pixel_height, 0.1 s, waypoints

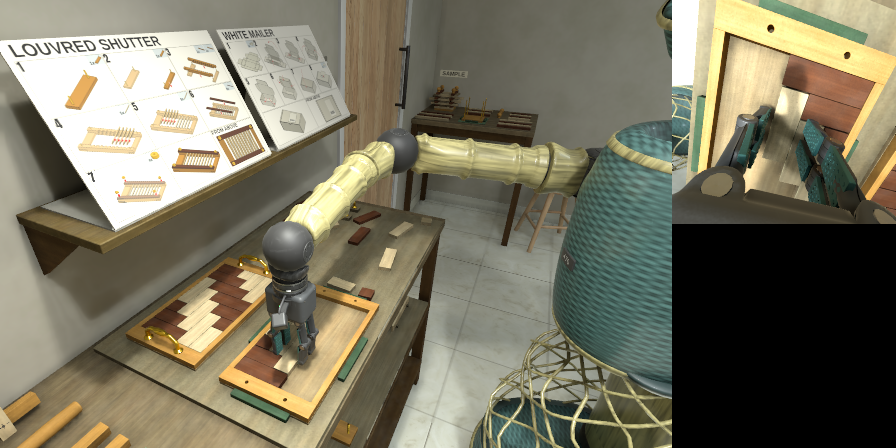R -81 586 583, 0 100 0, -90 0 45, 45. Camera 634, 0 47 88, 100 0 0

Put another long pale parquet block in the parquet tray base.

R301331063500500500500
